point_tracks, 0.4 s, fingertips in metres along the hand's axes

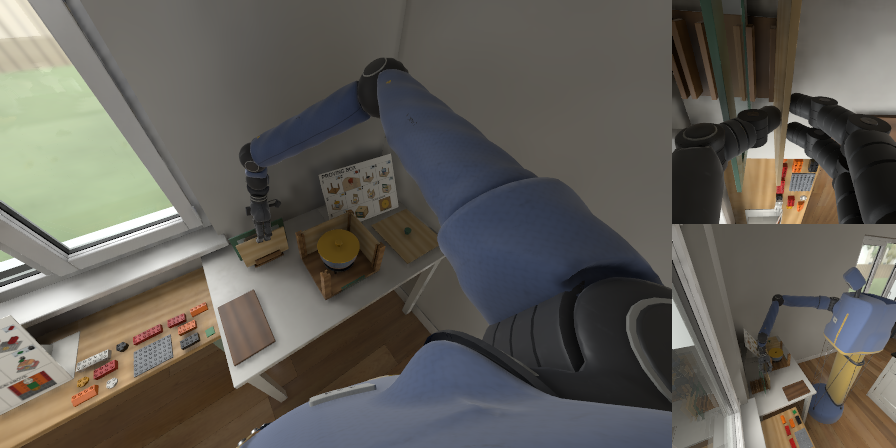R -311 49 960, -15 78 61, 53 58 -62, 3, tips 0 -14 177, 15 12 178, -15 12 178. Base. Head -23 47. Camera 913, 0 -68 -74
0: (258.8, 211.5, 0.887)
1: (259.3, 233.2, 0.967)
2: (261.1, 236.5, 0.953)
3 thumb: (0.000, -0.014, 0.177)
4 index: (0.015, 0.012, 0.178)
5 middle: (-0.015, 0.012, 0.178)
base: (0.000, 0.000, 0.000)
head: (-0.406, 0.822)

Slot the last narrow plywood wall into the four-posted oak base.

0: (258.1, 210.2, 0.882)
1: (258.9, 232.3, 0.961)
2: (260.5, 235.3, 0.948)
3 thumb: (0.000, 0.002, 0.171)
4 index: (0.015, 0.002, 0.174)
5 middle: (-0.015, 0.000, 0.174)
head: (-0.403, 0.820)
